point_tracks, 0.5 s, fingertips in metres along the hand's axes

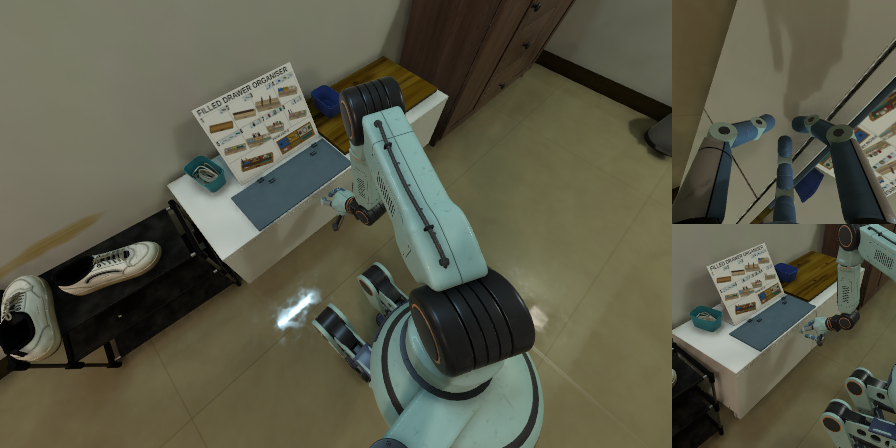R -25 -93 996, -52 -20 83, -44 -77 -46, 22, tips 0 -21 147, 15 11 147, -14 10 147. Base. Camera 1048, 0 -46 -89
0: (345.9, 203.0, 0.896)
1: (331.0, 203.1, 1.006)
2: (326.1, 194.2, 0.987)
3 thumb: (0.000, -0.021, 0.147)
4 index: (0.015, 0.011, 0.147)
5 middle: (-0.014, 0.010, 0.147)
base: (0.000, 0.000, 0.000)

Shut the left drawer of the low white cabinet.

0: (366.3, 209.5, 0.809)
1: (349.4, 212.3, 0.925)
2: (340.6, 195.6, 0.892)
3 thumb: (0.000, -0.034, 0.146)
4 index: (0.029, 0.018, 0.147)
5 middle: (-0.028, 0.018, 0.147)
